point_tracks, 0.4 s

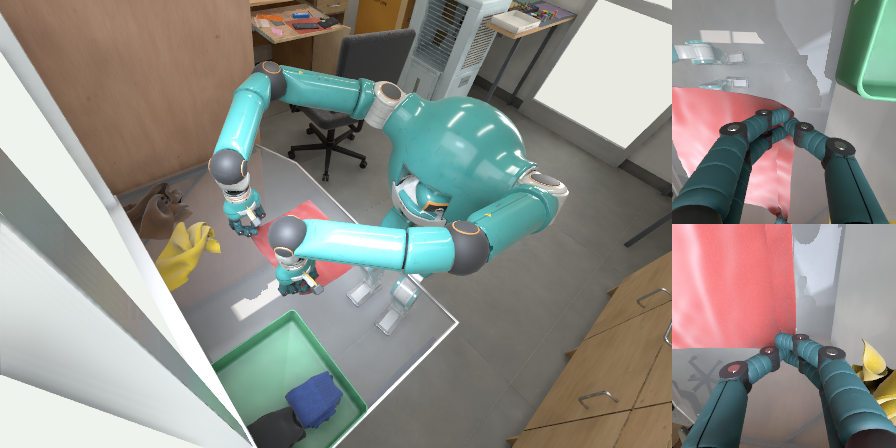R -223 12 849, -2 54 84, -77 53 -36, 0, tips 0 -2 145, 12 -2 144, -12 5 147. L -86 148 763, -1 54 84, -77 53 -35, 0, tips 0 8 146, 12 -2 146, -12 -3 147. Base. Camera 1574, 12 -61 -78
0: (240.3, 200.3, 0.749)
1: (254.0, 225.6, 0.853)
2: (247.5, 229.7, 0.846)
3: (0.000, -0.002, 0.145)
4: (0.012, -0.002, 0.144)
5: (-0.012, 0.005, 0.147)
10: (293.9, 263.1, 0.662)
11: (295.4, 287.6, 0.760)
12: (302.3, 282.6, 0.767)
13: (0.000, 0.008, 0.146)
14: (0.012, -0.002, 0.146)
15: (-0.012, -0.003, 0.147)
base: (0.000, 0.000, 0.000)

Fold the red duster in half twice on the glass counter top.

0: (234.8, 203.2, 0.743)
1: (247.5, 229.4, 0.846)
2: (240.8, 233.3, 0.838)
3: (0.000, 0.020, 0.131)
4: (0.012, -0.013, 0.137)
5: (-0.012, -0.013, 0.137)
10: (287.5, 266.3, 0.657)
11: (287.9, 292.0, 0.751)
12: (294.9, 287.0, 0.759)
13: (0.000, -0.016, 0.132)
14: (0.012, 0.013, 0.137)
15: (-0.012, 0.016, 0.137)
